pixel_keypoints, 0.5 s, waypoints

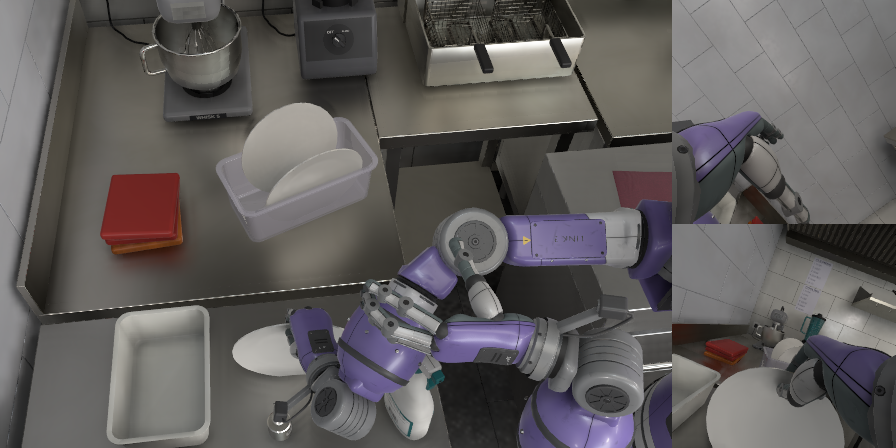R -75 179 1136, -33 13 94, -8 -99 11, 0, tips 15 47 122, 16 60 124, 7 45 63, -11 43 56. L 87 49 742, -55 -70 46, 83 -39 40, 96, tips 15 12 123, 21 -106 124, 4 -106 125, -13 -107 122. Camera 1211, 1 -60 -80

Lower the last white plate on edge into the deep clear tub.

R473604447452621452451598453t501509496i502486495m500500500r500499500 L651694500
